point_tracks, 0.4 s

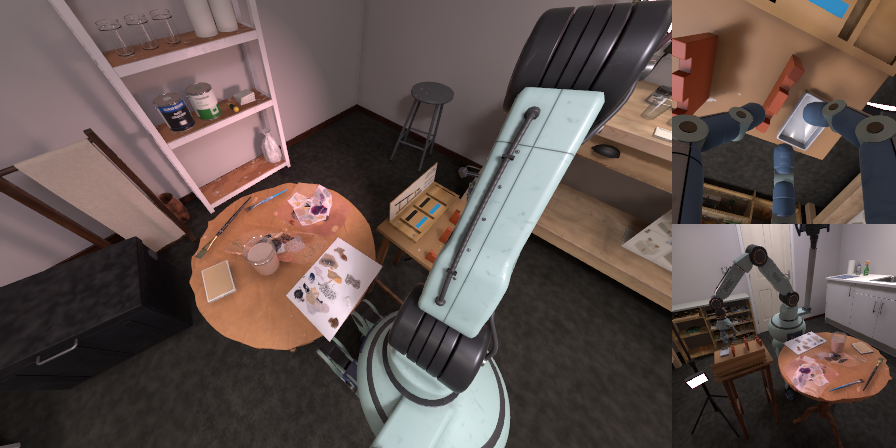R 457 -60 736, -1 58 82, 78 -51 37, 36, tips 0 -26 147, 23 13 147, -22 13 147. Base. Head -45 55. Camera 665, 0 -57 -82
0: (495.7, 177.5, 0.638)
1: (469.3, 208.7, 0.726)
2: (478.7, 200.6, 0.746)
3: (0.000, -0.026, 0.147)
4: (0.023, 0.013, 0.147)
5: (-0.022, 0.013, 0.147)
base: (0.000, 0.000, 0.000)
head: (-0.785, 0.961)

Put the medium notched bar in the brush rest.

0: (491.5, 183.3, 0.657)
1: (466.5, 213.1, 0.744)
2: (475.7, 205.0, 0.765)
head: (-0.783, 0.961)
